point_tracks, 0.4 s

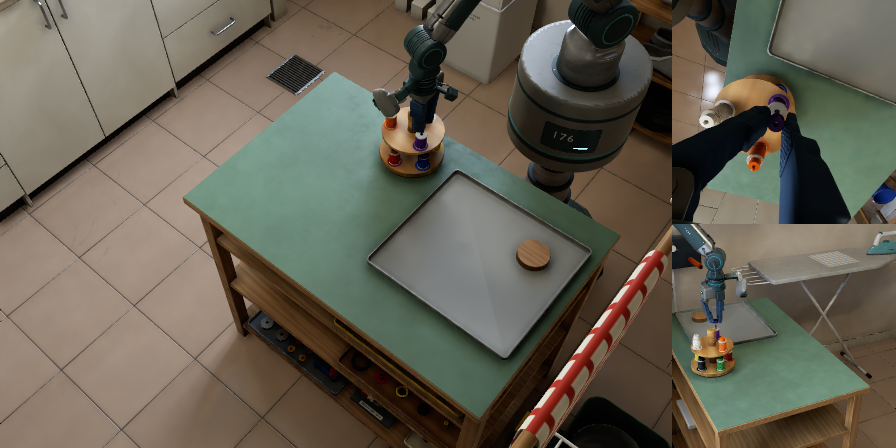R 207 -244 1794, 5 58 81, -62 65 -43, 18. Base. Camera 2331, -4 -58 -81
0: (421.1, 89.3, 1.696)
1: (423.0, 120.1, 1.802)
2: (414.1, 129.3, 1.786)
base: (0.000, 0.000, 0.000)

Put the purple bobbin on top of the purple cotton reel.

0: (421.1, 92.2, 1.704)
1: (422.4, 123.3, 1.809)
2: (414.9, 131.2, 1.794)
